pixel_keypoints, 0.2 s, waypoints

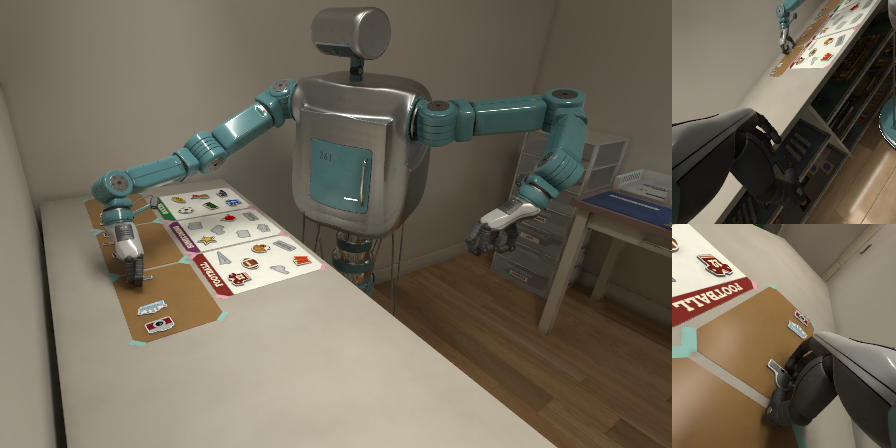R -459 132 935, -6 91 42, 50 39 -77, 19, tips 16 23 106, 17 70 108, 6 44 74. L 330 70 875, -7 91 42, 94 -8 32, 28, tips 16 -17 107, 16 -76 107, 6 -44 75. Base. Camera 535, 7 -91 -41

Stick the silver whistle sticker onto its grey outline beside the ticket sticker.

R294515501301579498303589504t501504500i500496500m500500500 L664470500660545501640548499t500500499i500500500m500500500 B500500500
